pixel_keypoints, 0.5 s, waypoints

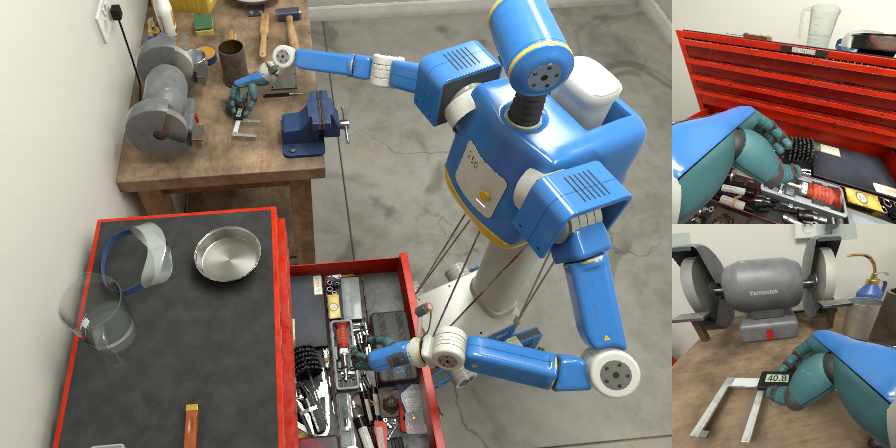R -304 -358 1784, -23 95 19, -94 -27 19, 13, tips 17 27 124, 17 66 125, 6 45 63. L 66 289 1333, -45 -7 89, 79 -49 36, 29, tips 15 -25 125, 21 -69 126, 4 -70 126. Base. Camera 2140, 0 -59 -81

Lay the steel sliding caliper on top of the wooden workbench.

R413279506408337507401335505t504534486i504467485m500500500 L554702500539667503515693497t500511500i500489500m500489500 B500500500
